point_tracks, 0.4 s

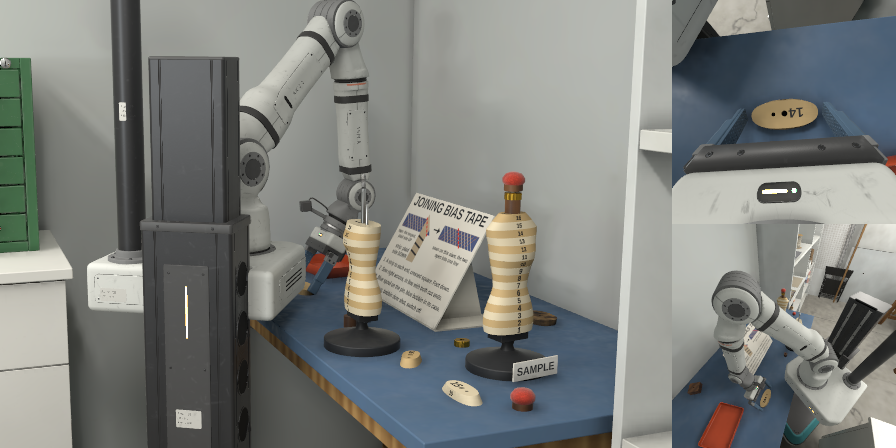R -68 127 2111, -50 86 -5, -36 -16 92, 109. Base. Camera 495, 1 -99 -17
0: (331.3, 233.7, 2.117)
1: (313.7, 287.4, 2.051)
2: (294.3, 274.9, 2.170)
base: (0.000, 0.000, 0.000)

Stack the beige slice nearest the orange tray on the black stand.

0: (331.3, 234.0, 2.116)
1: (310.6, 285.8, 2.070)
2: (297.1, 276.9, 2.152)
